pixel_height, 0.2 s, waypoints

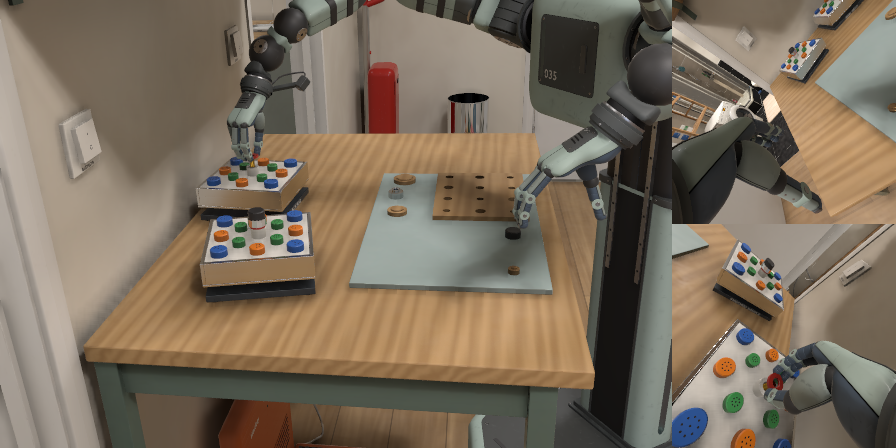R -190 449 1382, 1 100 0, -52 1 -86, 18, tips 12 23 104, 20 54 105, 6 54 106, -8 36 47. L 264 380 859, -1 100 0, 100 1 -4, 81, tips 13 10 103, 18 -89 104, 3 -89 105, -11 -90 102. Base. Camera 563, -2 40 91, 100 5 0

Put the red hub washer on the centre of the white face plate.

R251155108500499500485t502509498i500497499m500495498r500499501 L560213182500499500500 B500500500
